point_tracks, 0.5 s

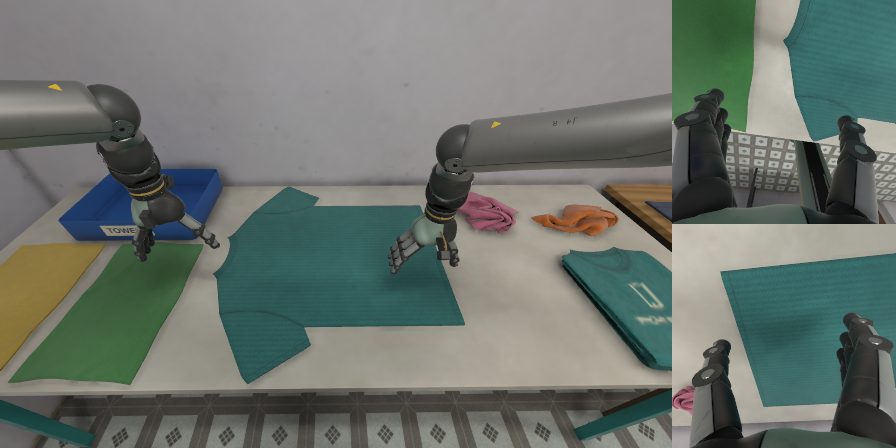R 212 90 663, 0 74 67, -100 0 0, 126, tips 0 -74 145, 23 74 147, 0 74 147, -23 74 147. L -353 48 619, 0 74 67, 99 -8 8, 126, tips 0 75 145, 23 -74 147, 0 -74 147, -23 -74 147. Base. Head 0 42. Camera 671, 0 -74 -67
0: (434.7, 223.5, 0.582)
1: (452.8, 260.2, 0.663)
2: (392.4, 260.2, 0.663)
3: (0.000, -0.074, 0.145)
4: (0.023, 0.074, 0.147)
5: (0.000, 0.074, 0.147)
6: (-0.023, 0.074, 0.147)
10: (155.1, 202.2, 0.539)
11: (211.9, 241.6, 0.625)
12: (144.6, 246.9, 0.613)
13: (0.000, 0.075, 0.145)
14: (0.023, -0.074, 0.147)
15: (0.000, -0.074, 0.147)
16: (-0.023, -0.074, 0.147)
base: (0.000, 0.000, 0.000)
head: (-0.002, 0.734)

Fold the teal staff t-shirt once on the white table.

0: (440.5, 227.3, 0.578)
1: (457.5, 263.7, 0.658)
2: (397.6, 263.8, 0.658)
3: (0.000, -0.070, 0.145)
4: (0.023, 0.068, 0.146)
5: (0.000, 0.068, 0.146)
6: (-0.023, 0.068, 0.146)
10: (161.9, 209.7, 0.527)
11: (218.3, 241.1, 0.632)
12: (148.8, 262.8, 0.585)
13: (0.000, 0.070, 0.145)
14: (0.023, -0.068, 0.146)
15: (0.000, -0.068, 0.146)
16: (-0.023, -0.068, 0.146)
